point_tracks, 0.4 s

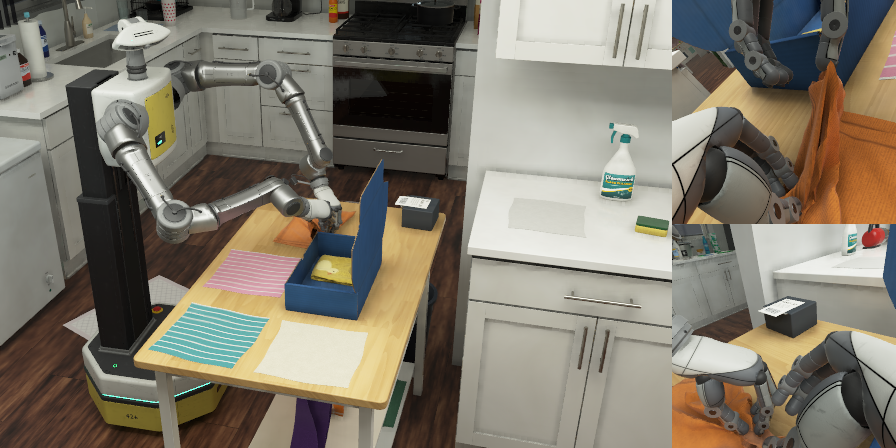R -64 -20 2575, -9 37 92, 98 -12 14, 29, tips 15 28 134, 24 73 135, 6 73 135, -11 74 131. L -37 20 2686, -6 92 39, -65 -33 69, 6, tips 17 -41 133, 25 -63 135, 7 -63 134, -11 -60 132. Base. Camera 1245, 0 -89 -45
0: (318.2, 202.5, 2.464)
1: (308.6, 217.7, 2.572)
2: (323.1, 215.9, 2.578)
3: (0.015, 0.028, 0.134)
4: (0.024, 0.073, 0.135)
5: (0.006, 0.073, 0.135)
6: (-0.011, 0.074, 0.131)
10: (326.4, 196.6, 2.640)
11: (321.9, 227.7, 2.695)
12: (326.6, 230.2, 2.677)
13: (0.017, -0.041, 0.133)
14: (0.025, -0.063, 0.135)
15: (0.007, -0.063, 0.134)
16: (-0.011, -0.060, 0.132)
base: (0.000, 0.000, 0.000)

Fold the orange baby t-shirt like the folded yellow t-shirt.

0: (315.4, 204.1, 2.452)
1: (307.5, 216.2, 2.565)
2: (324.1, 213.8, 2.569)
3: (0.014, 0.022, 0.134)
4: (0.024, 0.074, 0.135)
10: (326.2, 199.1, 2.648)
11: (321.3, 229.5, 2.706)
12: (327.0, 232.7, 2.685)
13: (0.016, -0.037, 0.134)
14: (0.025, -0.064, 0.135)
15: (0.006, -0.063, 0.135)
16: (-0.011, -0.059, 0.131)
